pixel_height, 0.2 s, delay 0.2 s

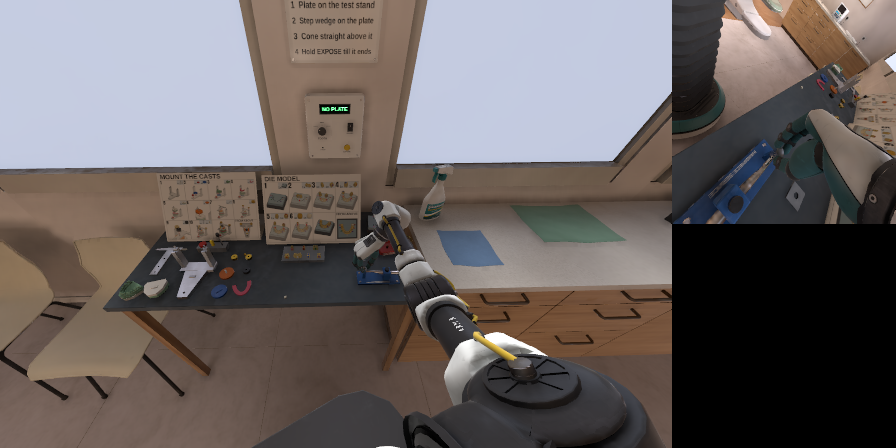R 105 660 518, 0 100 0, -94 0 -35, 8, tips 14 34 124, 24 58 126, 6 56 126, -10 41 60, -21 40 53. Base. Head -26 41. Camera 728, 0 66 76, 100 0 0

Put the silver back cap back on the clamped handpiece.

R364267067500590500492t502506498i499496499m500497499r500501499l500500500 B500500500 E500500
